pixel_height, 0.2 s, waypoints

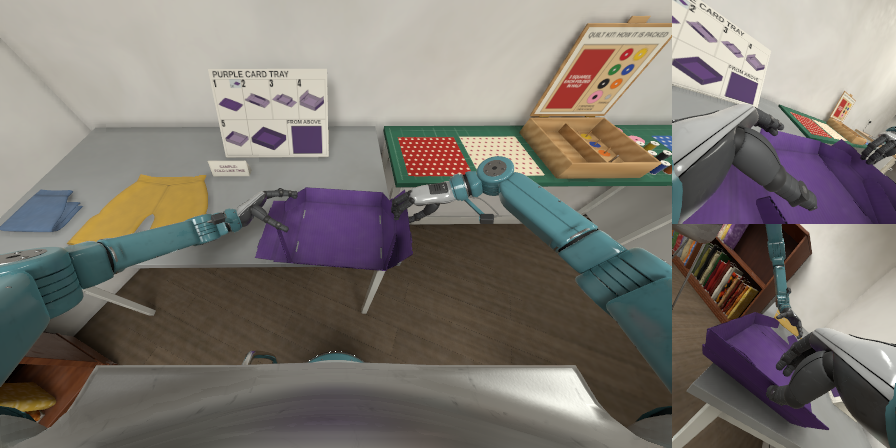R 189 496 370, -34 94 3, -94 -34 7, 27, tips 15 26 124, 21 67 125, 4 67 125. L -134 502 397, 96 28 -8, -11 8 -99, 96, tips 16 12 123, 21 -106 124, 4 -106 125. Base. Head 0 55. Camera 600, 0 82 57, 100 0 0

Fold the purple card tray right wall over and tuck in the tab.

R403216103500500500499t500500500i500500500m499500500 L284211092501499500500t500500500i500500501m500500500 B500500500
